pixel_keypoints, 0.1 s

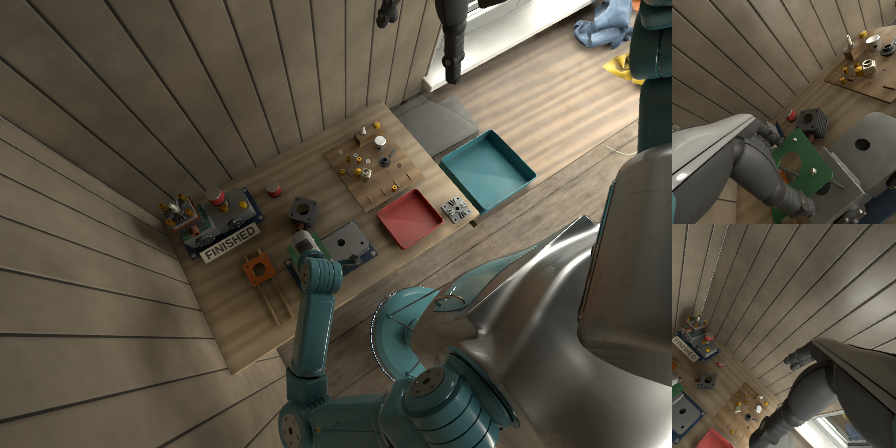R 97 -213 370, 3 35 94, -59 -75 30, 96, tips 15 -12 123, 21 106 124, 4 106 125. L -72 77 835, 0 33 94, 53 80 -28, 58, tips 16 3 124, 15 -94 126, 6 -45 63. Base. Camera 993, -3 -35 -94

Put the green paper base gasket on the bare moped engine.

L469525515478558516467529510t500487501i500511502m500500500 B500500500
